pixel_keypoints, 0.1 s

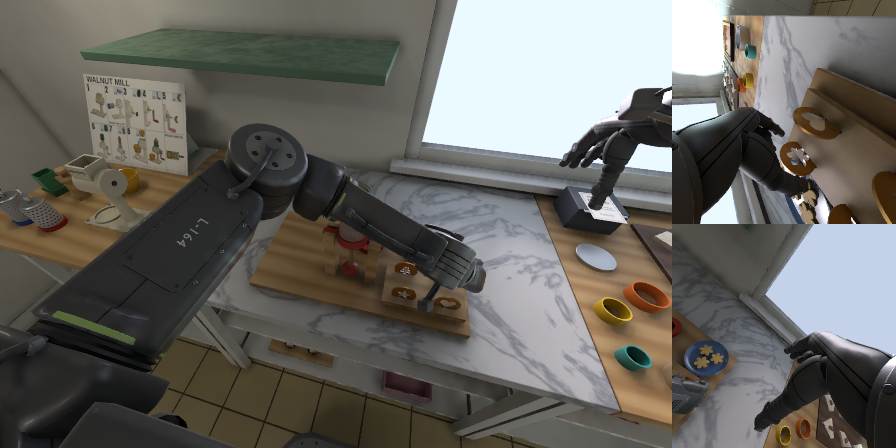R 344 -62 366, 0 70 72, 25 -69 68, 81, tips 13 -10 103, 18 89 104, 3 90 105, -11 90 102, -24 88 86. L 252 118 572, -1 12 99, -95 -31 2, 44, tips 13 -1 104, 13 -79 106, 5 -37 62, -8 -34 55, -18 -33 50. Base. Head 14 46. Camera 1359, 0 -70 -72

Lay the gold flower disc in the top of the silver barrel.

R817296499 L640589528596572523625587522t500499500i500500498m500500500l500500500 B500500500
